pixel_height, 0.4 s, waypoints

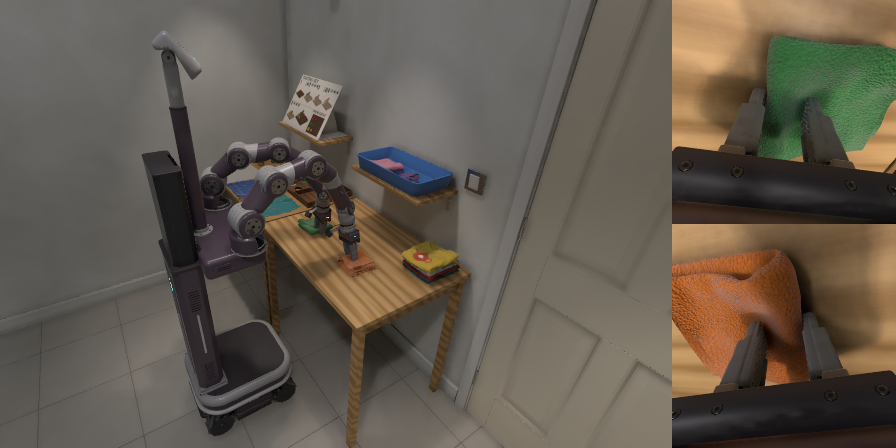R 86 931 1327, 15 98 -15, -52 20 83, 36. L -59 931 1554, -9 98 19, -56 -21 80, 37. Base. Camera 951, 1 50 86, 100 -2 0

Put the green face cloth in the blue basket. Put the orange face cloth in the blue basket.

R351256018500500500492 L318227019500500500492 B500500500
